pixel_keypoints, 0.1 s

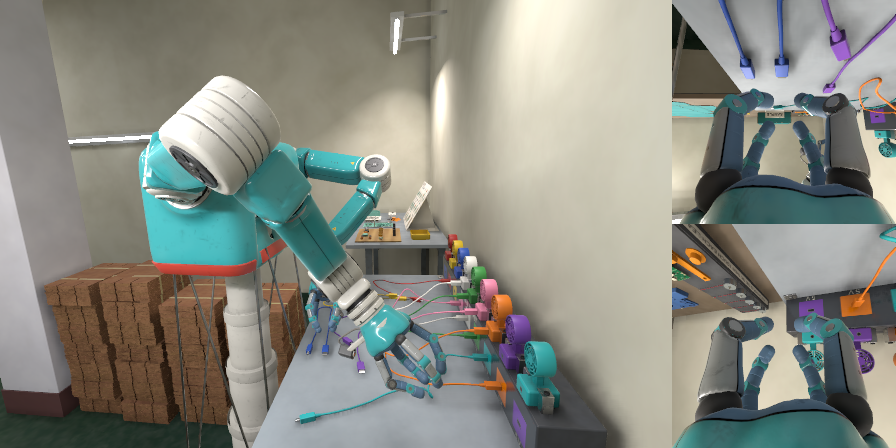R 142 237 527, 67 73 -16, 73 -61 31, 34, tips 0 -24 123, 24 0 123, 0 24 123, -24 0 123. L -27 246 831, 2 83 -56, 76 35 55, 34, tips 0 24 123, 24 0 123, 0 -24 123, -24 0 123. Base. Camera 465, -5 -98 -19

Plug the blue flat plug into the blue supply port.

R537639500580747501601711498i501500500m500501500r500500499 L485598500497670502476665498t500500500i501500500m500500500r499500500 B500500500
